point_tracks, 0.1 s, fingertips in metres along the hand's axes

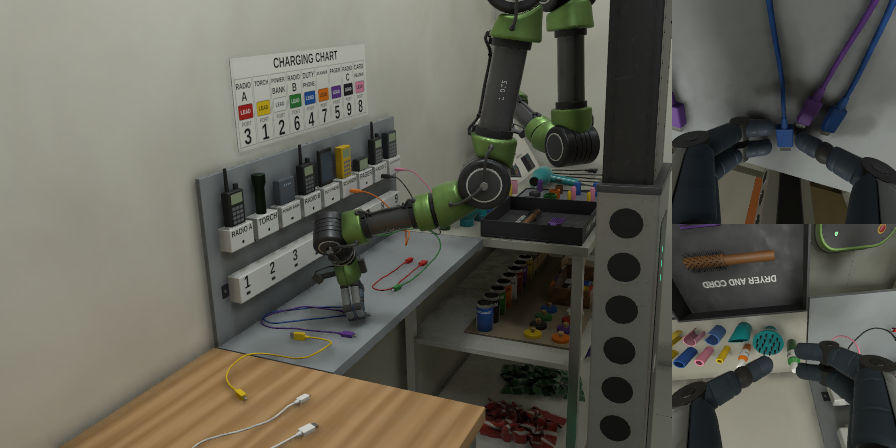R 477 -185 2117, -14 92 37, -48 26 -83, 21, tips 0 -19 129, 12 19 131, -12 19 131. L 58 212 1603, 26 94 21, 17 -26 95, 20, tips 0 19 129, 12 -18 130, -12 -19 131. Base. Camera 646, -6 -96 -27
0: (500.6, 124.1, 2.072)
1: (493.5, 161.1, 2.134)
2: (489.5, 163.6, 2.100)
3 thumb: (0.000, -0.019, 0.129)
4 index: (0.012, 0.019, 0.131)
5 middle: (-0.012, 0.019, 0.131)
10: (346.4, 266.7, 1.578)
11: (361.1, 311.7, 1.622)
12: (358.8, 318.4, 1.584)
13 thumb: (0.000, 0.019, 0.129)
14 index: (0.012, -0.018, 0.130)
15 middle: (-0.012, -0.019, 0.131)
base: (0.000, 0.000, 0.000)

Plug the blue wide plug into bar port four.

0: (500.4, 124.2, 2.073)
1: (493.3, 161.2, 2.134)
2: (489.4, 163.7, 2.100)
4 index: (0.012, 0.019, 0.130)
10: (345.3, 268.6, 1.579)
11: (360.0, 313.5, 1.624)
12: (357.6, 320.3, 1.585)
13 thumb: (0.000, 0.020, 0.130)
14 index: (0.012, -0.018, 0.131)
